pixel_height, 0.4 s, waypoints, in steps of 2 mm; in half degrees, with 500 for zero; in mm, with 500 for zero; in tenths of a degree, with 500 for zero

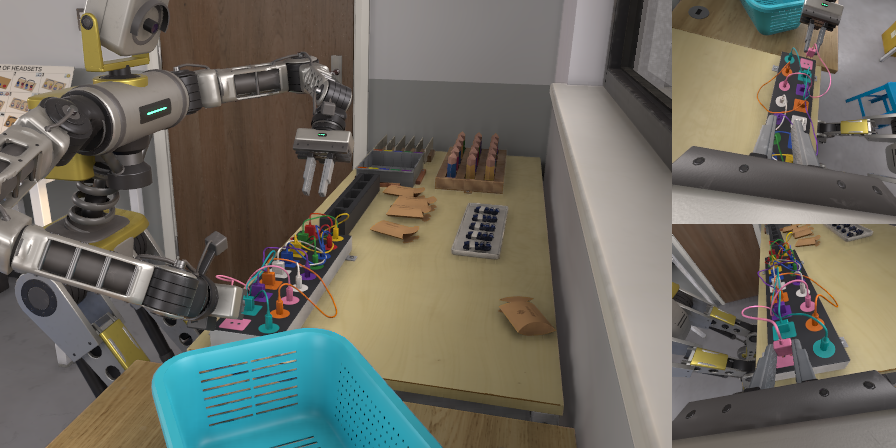R -173 489 960, 22 51 83, 97 0 -26, 22. L -41 371 1222, -18 74 -64, -96 -1 26, 22. Base. Camera 1320, 0 34 94, 100 0 0

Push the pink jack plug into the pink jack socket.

R231309408500500500478 L314188474 B500500500
